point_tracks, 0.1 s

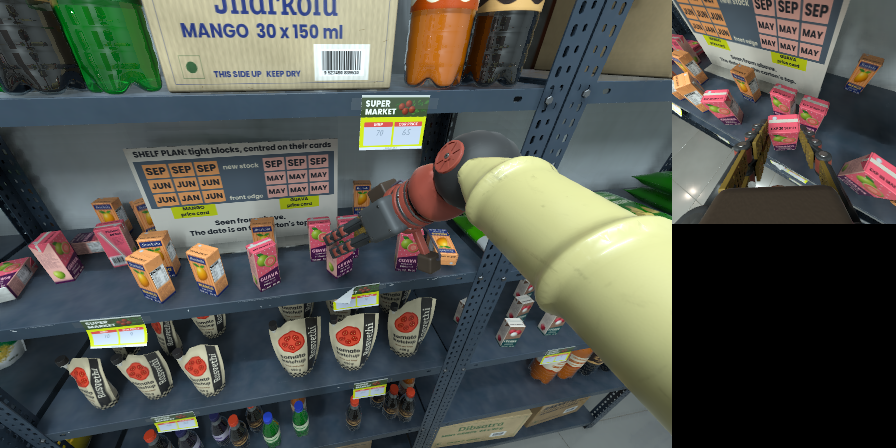R 20 29 516, -45 30 84, 78 -33 53, 45. Base. Head -10 32. Camera 400, 0 -85 -53
0: (383.7, 218.4, 0.415)
1: (332.1, 244.6, 0.499)
2: (358.2, 232.3, 0.533)
base: (0.000, 0.000, 0.000)
head: (-0.174, 0.559)

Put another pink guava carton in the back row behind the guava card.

0: (384.8, 212.0, 0.408)
1: (336.1, 238.0, 0.497)
2: (359.4, 228.2, 0.525)
head: (-0.176, 0.561)
